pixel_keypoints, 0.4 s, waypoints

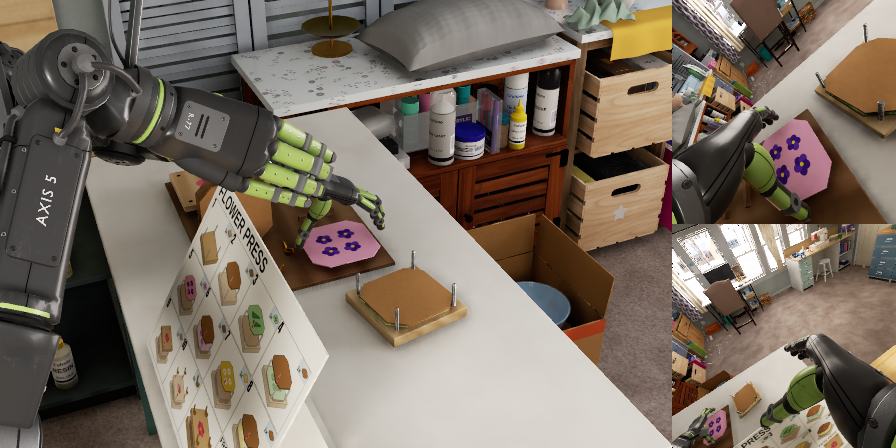R -65 -76 850, 28 13 95, 91 28 -30, 96, tips 15 -12 123, 21 106 124, 4 106 125, -13 107 122, -28 104 102. L 8 22 1505, 5 83 55, -94 23 -27, 96, tips 15 27 114, 21 -120 114, 4 -121 116, -13 -121 112, -28 -118 91. Base. Camera 870, -4 -84 -54

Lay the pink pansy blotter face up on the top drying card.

R385337500 L502447509474546509535522509t500499499m500500500r500500500l500500500 B500500500
